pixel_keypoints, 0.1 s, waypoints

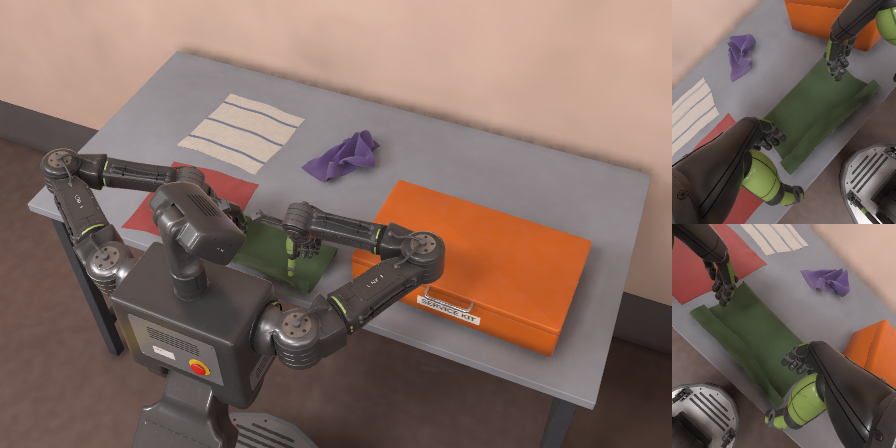R -100 95 1913, -12 83 55, 20 -52 83, 72, tips 15 3 124, 21 90 125, 4 90 125, -13 91 121, -28 92 108. L -275 40 1970, -5 85 52, -65 36 -66, 72, tips 15 -3 124, 21 -90 125, 4 -90 125, -13 -90 122, -27 -92 108. Base. Camera 1562, -2 -67 -74

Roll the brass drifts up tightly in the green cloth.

R474482508465555513474523511t500500500i500500500m500500500r500500500l500500500 L398447509388517513413494511t500500500i500500500m500501500r500500500l500500500 B500500500
